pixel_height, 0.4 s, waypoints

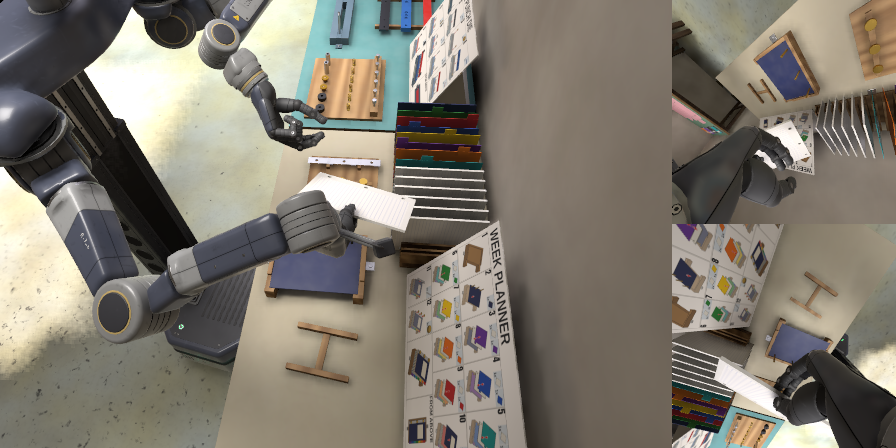R -4 637 438, 30 38 87, -21 92 -33, 0, tips 15 38 124, 24 53 125, 6 54 125, -10 43 56, -22 42 51. L -61 597 619, 97 15 -16, 22 -76 61, 14, tips 15 -32 124, 24 -61 125, 7 -61 125, -10 -40 66, -21 -39 59. Base. Camera 956, -4 84 55, 100 5 0

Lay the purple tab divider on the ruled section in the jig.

R312270206534477480500t502520492i497490495m500491495r500499500l501499501 L355114332467479535491t501493498i499502500m499502499r500500498l500500500 B500500500
